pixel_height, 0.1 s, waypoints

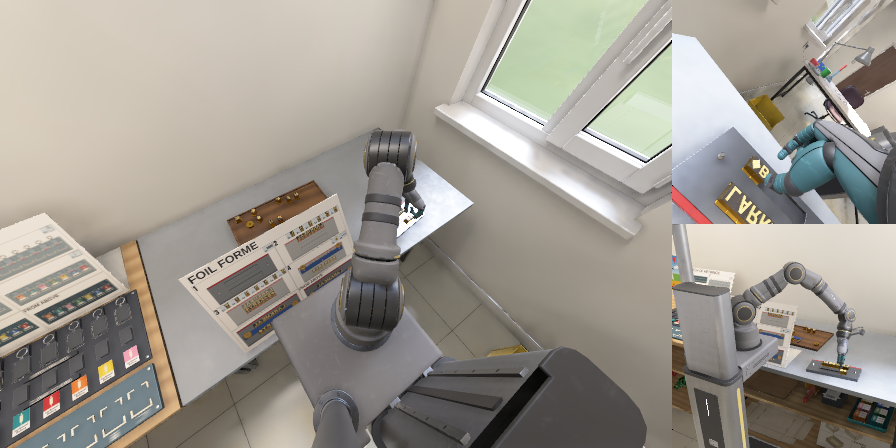R 269 702 490, -2 100 1, 66 2 -75, 13, tips 12 21 105, 13 57 105, 5 37 62. Base. Head -34 58. Camera 766, 0 84 54, 100 0 0

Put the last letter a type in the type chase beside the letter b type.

R408212065500500500501t500500500i500500500m500500500
